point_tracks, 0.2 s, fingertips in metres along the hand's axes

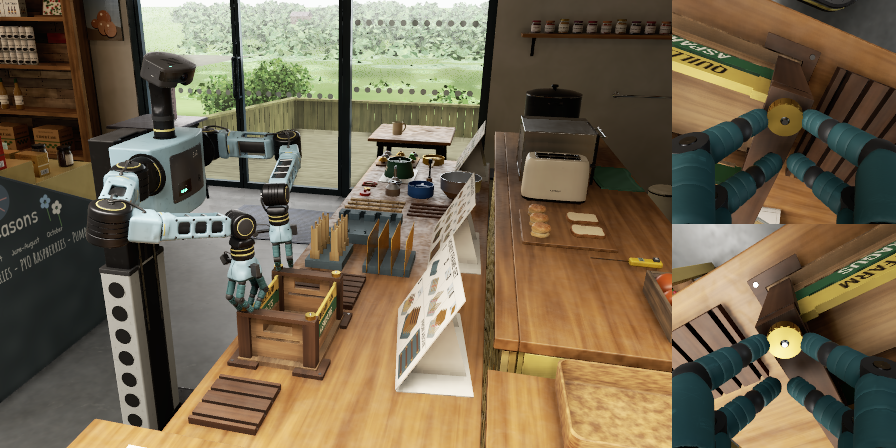R -226 211 1507, 7 95 29, 66 -26 70, 21, tips 18 -18 131, 19 19 131, -19 10 128, -19 -10 128. L -156 120 1756, 8 93 35, -8 -34 94, 21, tips 18 19 131, 19 -18 131, -19 -9 128, -19 10 129. Base. Camera 1676, 0 -94 -35
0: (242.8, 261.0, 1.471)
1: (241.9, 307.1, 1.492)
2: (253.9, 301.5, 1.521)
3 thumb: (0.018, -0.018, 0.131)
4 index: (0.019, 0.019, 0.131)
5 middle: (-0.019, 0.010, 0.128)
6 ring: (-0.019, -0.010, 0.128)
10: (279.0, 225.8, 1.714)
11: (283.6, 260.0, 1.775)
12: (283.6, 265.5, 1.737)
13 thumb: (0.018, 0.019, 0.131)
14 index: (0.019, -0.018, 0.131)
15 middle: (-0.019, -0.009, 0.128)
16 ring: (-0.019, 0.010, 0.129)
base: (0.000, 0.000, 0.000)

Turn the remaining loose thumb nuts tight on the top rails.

0: (242.7, 260.9, 1.472)
1: (244.6, 305.9, 1.498)
2: (251.7, 301.9, 1.518)
3 thumb: (0.017, -0.016, 0.130)
4 index: (0.019, 0.018, 0.130)
10: (278.9, 225.6, 1.714)
11: (283.0, 260.7, 1.769)
12: (283.9, 264.2, 1.745)
13 thumb: (0.018, 0.018, 0.131)
14 index: (0.019, -0.015, 0.130)
16 ring: (-0.019, 0.010, 0.128)
